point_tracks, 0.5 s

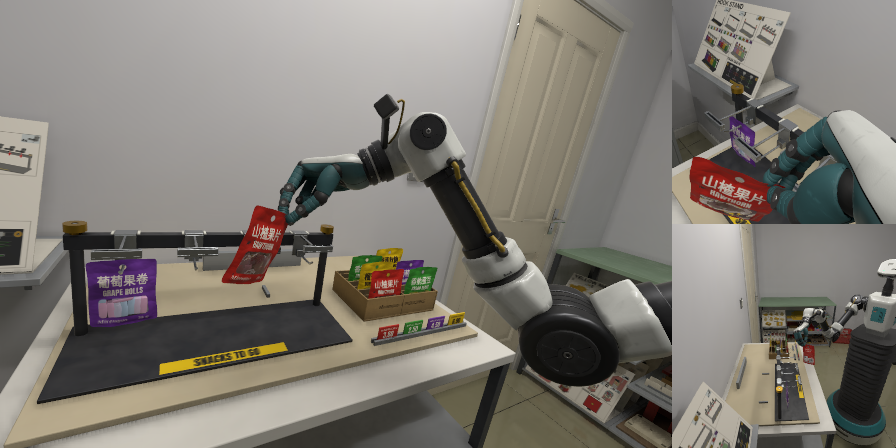R -72 -14 470, -57 80 -19, -76 -43 48, 0, tips 15 40 124, 25 51 125, 7 52 125, -10 43 56, -22 42 51. Base. Camera 1230, 14 -96 -24
0: (332.9, 154.1, 0.492)
1: (292.6, 216.4, 0.465)
2: (283.6, 210.9, 0.475)
3: (0.015, 0.040, 0.124)
4: (0.025, 0.051, 0.125)
5: (0.007, 0.052, 0.125)
6: (-0.010, 0.043, 0.056)
7: (-0.022, 0.042, 0.051)
base: (0.000, 0.000, 0.000)

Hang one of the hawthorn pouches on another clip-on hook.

0: (288.2, 184.3, 0.429)
1: (249.4, 259.9, 0.436)
2: (243.9, 252.7, 0.449)
3: (0.018, 0.056, 0.118)
4: (0.022, 0.042, 0.122)
5: (0.005, 0.046, 0.121)
6: (-0.011, 0.043, 0.056)
